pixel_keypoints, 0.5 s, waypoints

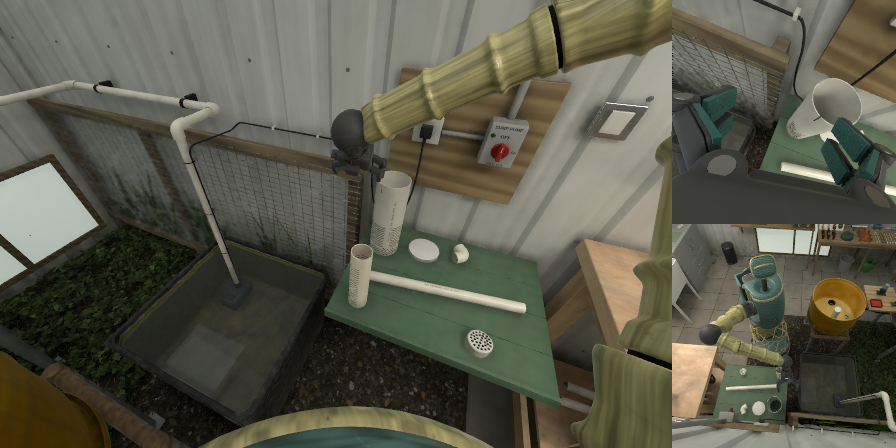R 65 -157 775, 14 13 98, 96 21 -17, 112. Base. Head -9 41. Camera 1495, 0 -75 -66

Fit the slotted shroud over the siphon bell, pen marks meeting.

R563379616535421576580426586 B500500500 E500500
